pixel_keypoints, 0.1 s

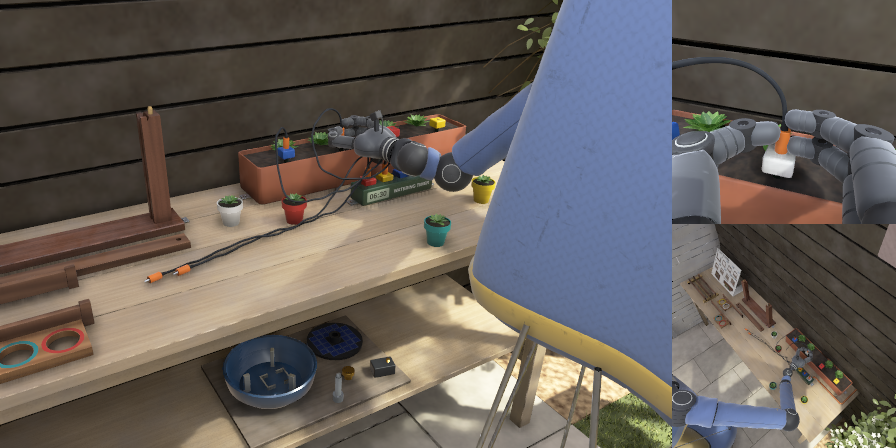R 11 -247 1608, -64 -37 68, 77 -34 54, 5, tips 0 -15 158, 15 10 160, -15 14 160. Base. Camera 687, 2 -88 -47

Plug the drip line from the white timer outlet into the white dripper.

R534377501498360498509353503t500491501i500512500m500509499 B500500500
